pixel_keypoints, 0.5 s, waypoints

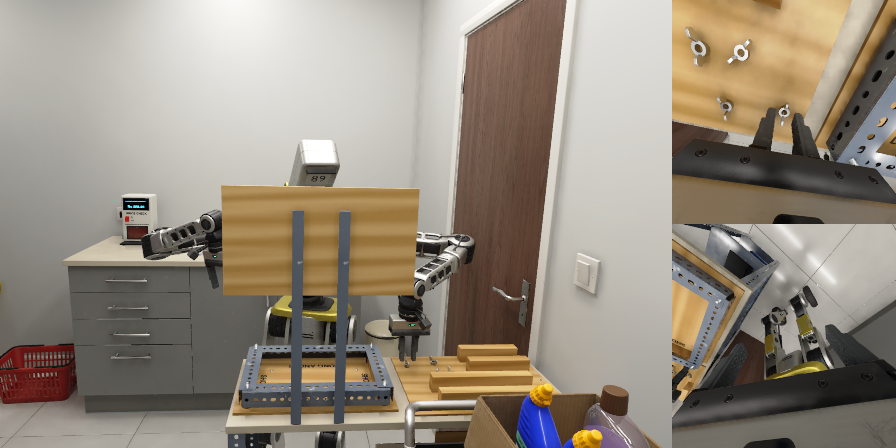R -334 192 1375, 16 96 24, -82 -1 58, 110. L 208 385 1293, -3 98 18, -99 -1 -11, 24. Base. Camera 631, 3 -98 -17

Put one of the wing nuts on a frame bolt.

L572645502567703503573703501 B500500500
